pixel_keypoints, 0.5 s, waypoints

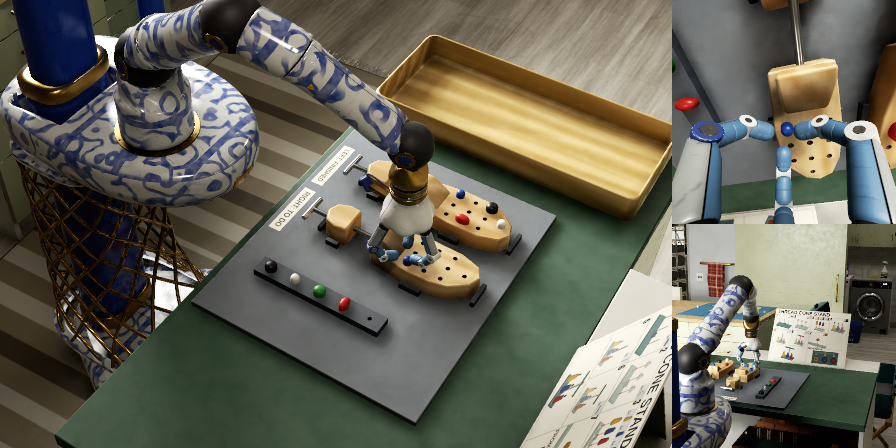R 118 54 1720, 2 69 72, 96 -22 18, 25, tips 0 -20 132, 18 10 132, -18 10 133. Base. Camera 1357, 1 -68 -73

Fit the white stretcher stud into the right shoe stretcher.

R506455497511545490533536484t500500500i500500500m500501500 B500500500
